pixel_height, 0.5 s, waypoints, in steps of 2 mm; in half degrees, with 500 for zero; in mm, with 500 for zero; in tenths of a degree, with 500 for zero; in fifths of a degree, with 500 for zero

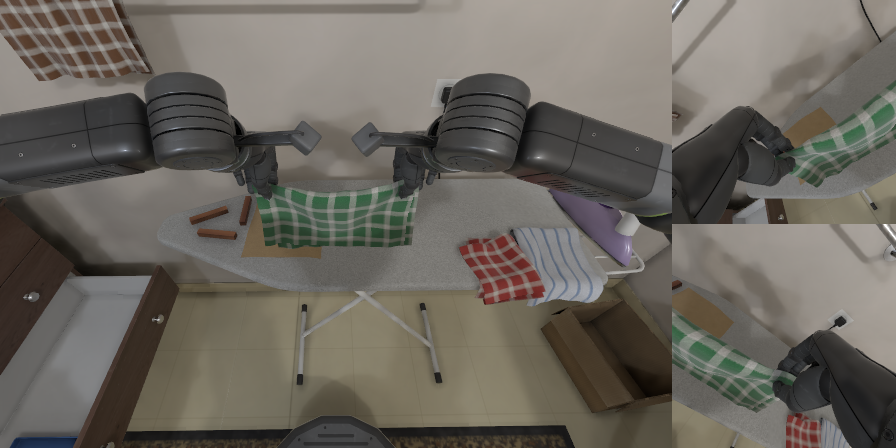R 111 332 371, -1 100 9, -5 -9 99, 0, tips 16 39 123, 21 54 125, 4 53 125, -13 52 121, -28 52 109. L -113 332 369, 0 100 8, -4 8 -100, 0, tips 15 -39 124, 22 -53 126, 4 -54 125, -12 -47 122, -28 -51 109. Base. Head 0 49. Camera 1484, 0 75 66, 100 0 0

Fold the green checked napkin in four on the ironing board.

R402187576500500500500t500503499i500498499m500499499r501500500l500501500 L267188576500500500501t501494498i498507498m501502499r500500500l500499501 B463397504 E500500
